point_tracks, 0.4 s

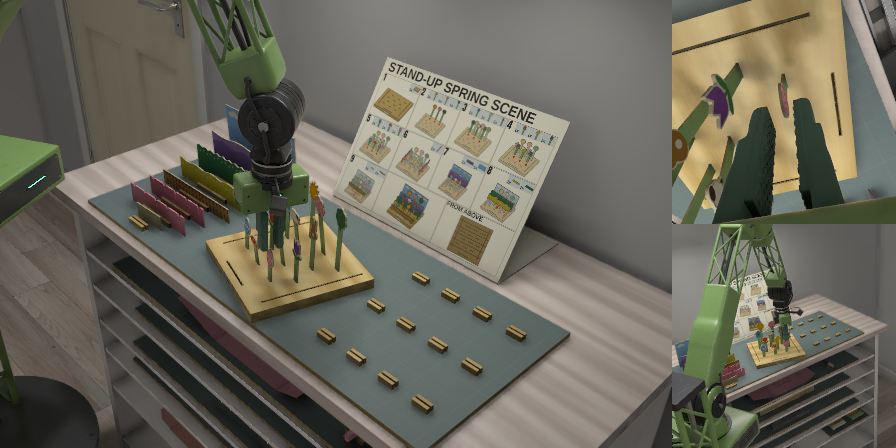R -108 41 1275, -6 85 52, -90 18 -40, 16. Base. Camera 806, 1 -85 -53
0: (270.4, 183.7, 1.214)
1: (279.5, 245.5, 1.283)
2: (259.2, 249.8, 1.268)
base: (0.000, 0.000, 0.000)

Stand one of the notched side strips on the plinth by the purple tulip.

0: (270.5, 164.9, 1.196)
1: (279.7, 228.6, 1.265)
2: (259.2, 232.8, 1.251)
